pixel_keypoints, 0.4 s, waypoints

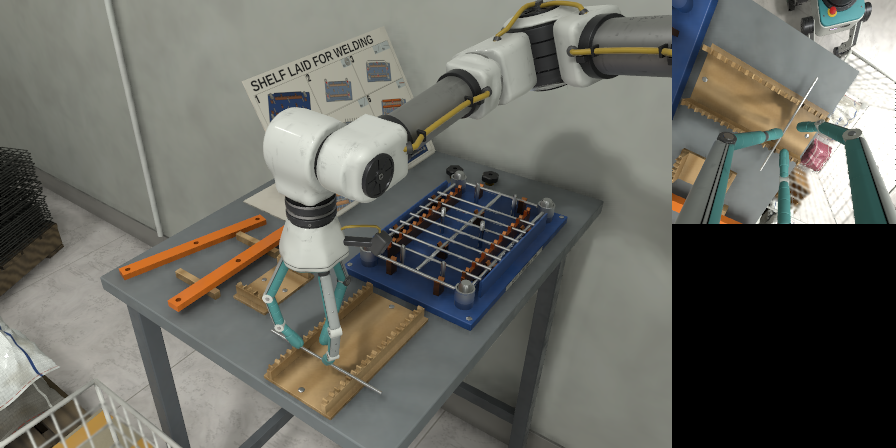R -22 160 832, 3 84 55, -63 44 -64, 31, tips 0 -9 199, 25 14 200, -25 14 200. Base. Camera 640, -3 -84 -55

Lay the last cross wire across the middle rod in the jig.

R480592519498677519472711516t500500500i500500500m500500500
